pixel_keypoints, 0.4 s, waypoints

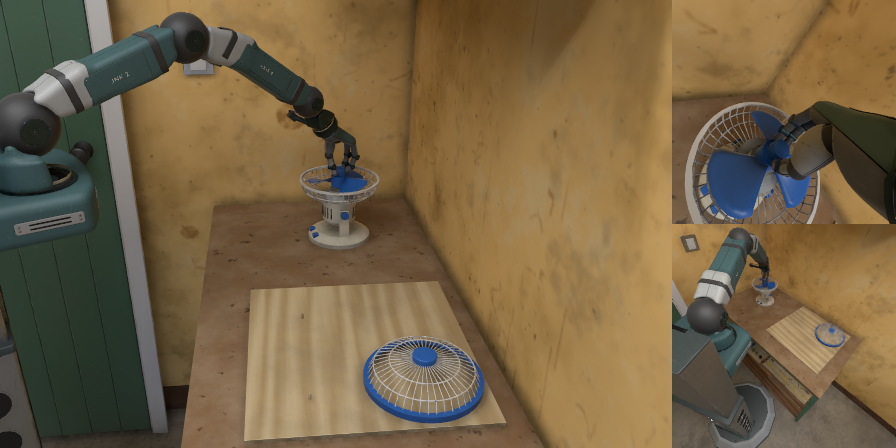R 8 -146 1658, -4 88 48, 82 -25 52, 22, tips 8 29 123, 25 66 125, 7 67 125. Base. Camera 777, 1 -90 -43

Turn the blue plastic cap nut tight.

R503350500494418497511412501t506493501i499506500m500504500 B500500500
